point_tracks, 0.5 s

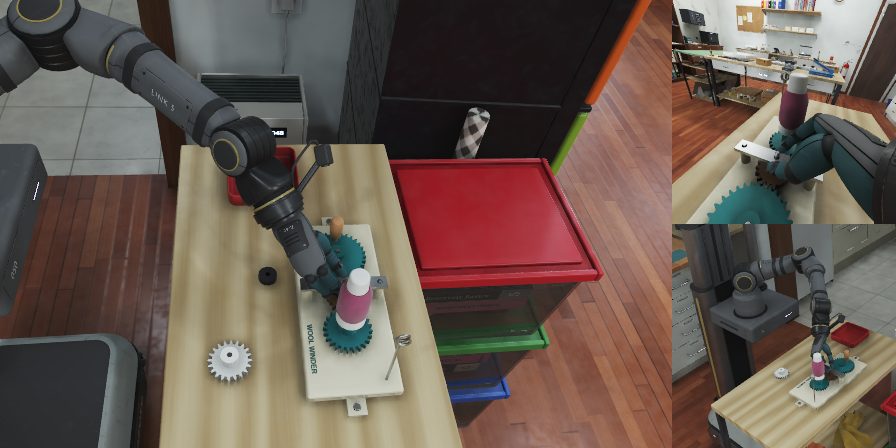R 8 76 762, 53 53 66, 10 74 -67, 6, tips 13 26 104, 13 52 106, 5 37 58. Base. Camera 673, 10 -65 -76
0: (287.3, 234.1, 0.683)
1: (340.0, 273.4, 0.771)
2: (342.1, 289.1, 0.753)
3: (0.013, 0.026, 0.104)
4: (0.013, 0.052, 0.106)
5: (0.005, 0.037, 0.058)
base: (0.000, 0.000, 0.000)

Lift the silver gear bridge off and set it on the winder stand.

0: (287.5, 229.6, 0.676)
1: (341.0, 271.4, 0.762)
2: (342.7, 283.7, 0.749)
3: (0.014, 0.033, 0.103)
4: (0.014, 0.044, 0.104)
5: (0.005, 0.037, 0.056)
